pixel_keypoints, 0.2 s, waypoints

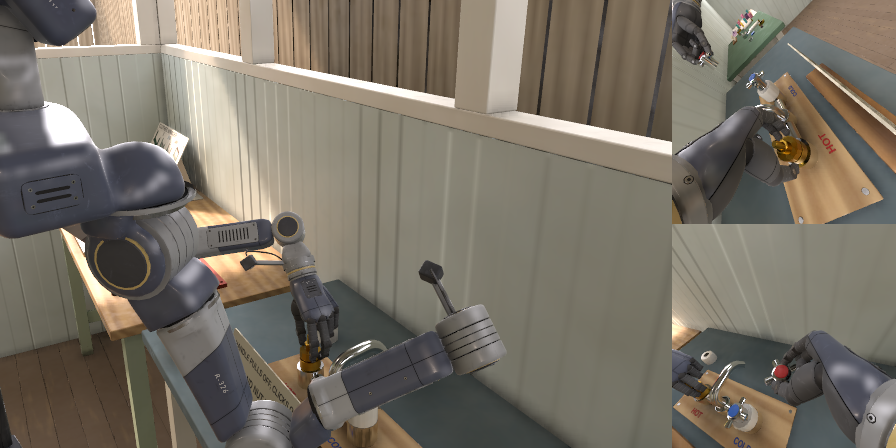R 159 198 954, -42 46 78, 80 -21 56, 12, tips 15 28 124, 16 64 125, 6 45 62, -10 43 55, -22 42 51. L -52 243 1196, 1 94 35, -49 -31 82, 46, tips 15 -16 124, 24 -77 125, 6 -77 126, -10 -40 66, -21 -39 60. Base. Camera 740, 0 -94 -35

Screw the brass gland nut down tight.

R646647499595689503604682496t505538483i506463480m500500500r500500500l500500500 L472601498462675489486689507t500500500i500500500m500500500r500500499l500500500 B500500500
